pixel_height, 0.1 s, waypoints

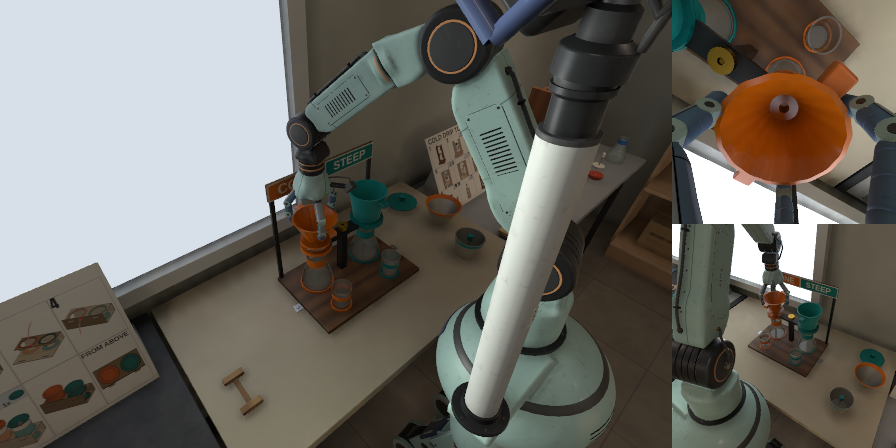R -54 602 740, 1 100 1, -67 1 -74, 101, tips 0 -63 147, 49 28 147, -48 28 147. Base. Camera 841, 0 64 77, 100 0 0

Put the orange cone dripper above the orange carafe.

R314224224500499499485t500511501i484491499m516490499 B500499500
